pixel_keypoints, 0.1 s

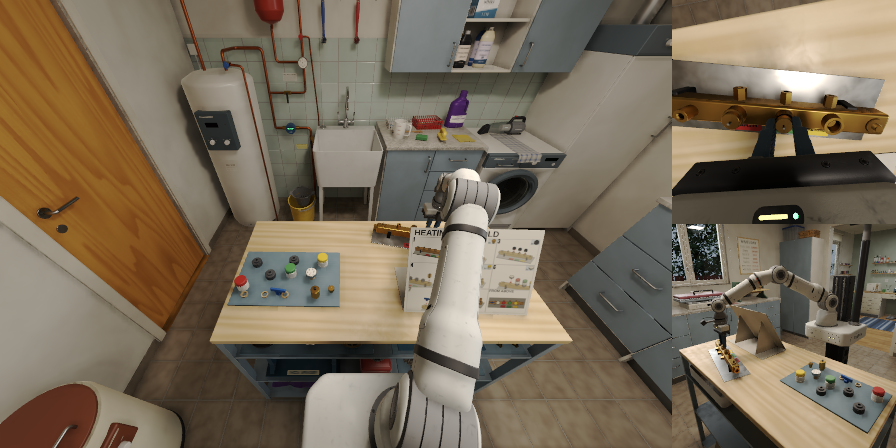R 412 18 967, 0 74 67, 100 4 -5, 21. Base. Head 0 42. Camera 753, 0 -74 -67

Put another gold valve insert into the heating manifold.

R602472501587504501599505501 B500500500
